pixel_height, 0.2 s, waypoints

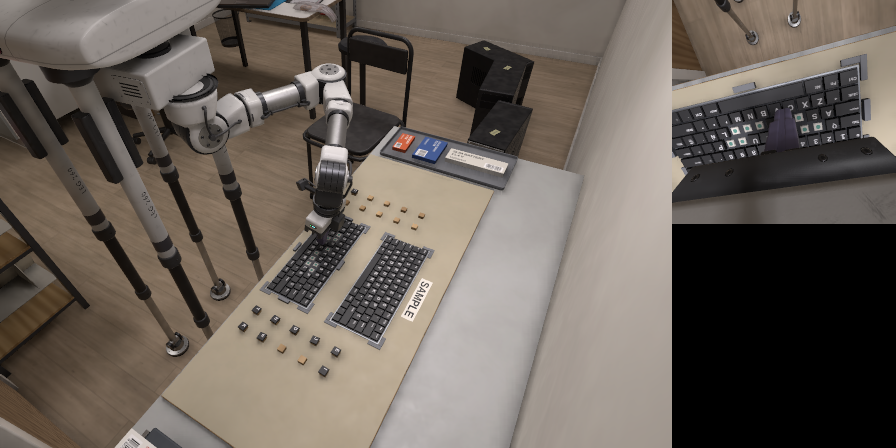R -76 778 722, -17 98 10, 52 0 86, 0. Base. Camera 807, -4 71 70, 100 5 0

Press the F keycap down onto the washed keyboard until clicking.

R321241017500500501501 B500500500
